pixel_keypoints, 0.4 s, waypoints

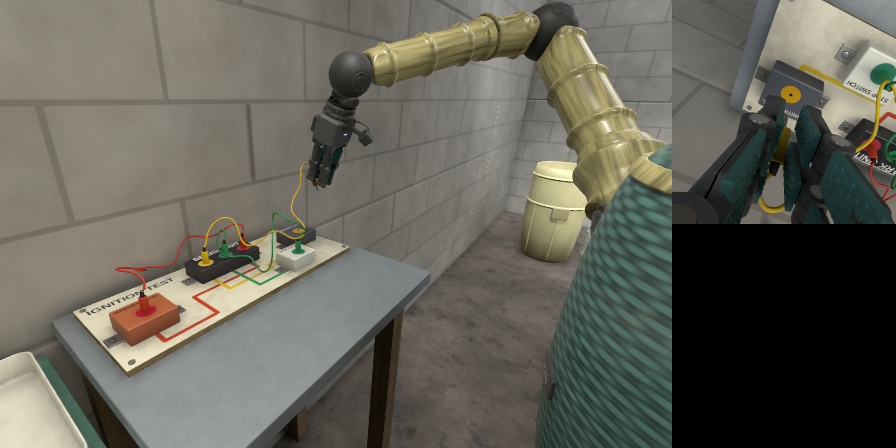R -36 -115 789, -28 77 58, -52 38 -76, 12. Camera 1221, 2 -93 -36

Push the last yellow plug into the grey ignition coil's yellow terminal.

R492411549471459548466462562
